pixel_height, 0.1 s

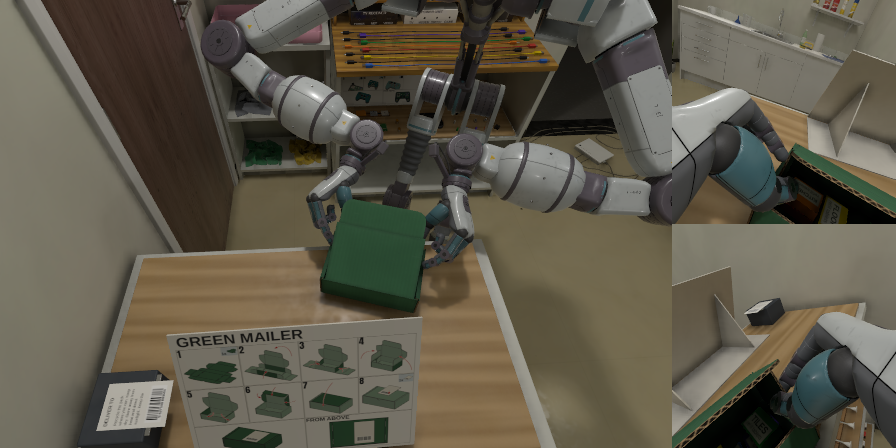R 0 724 517, 12 61 -78, -96 -12 -24, 0, tips 23 45 153, 25 65 155, 9 55 79. L 198 714 461, -64 62 -45, -49 12 86, 11, tips 21 -36 153, 23 -81 155, 9 -54 92. Base. Camera 818, 1 79 61, 100 -1 0

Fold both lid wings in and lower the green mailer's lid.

R333236092501499500501t502528488i506472487m500500500 L429247108500502499499t500500500i500500500m500499501 B500500500
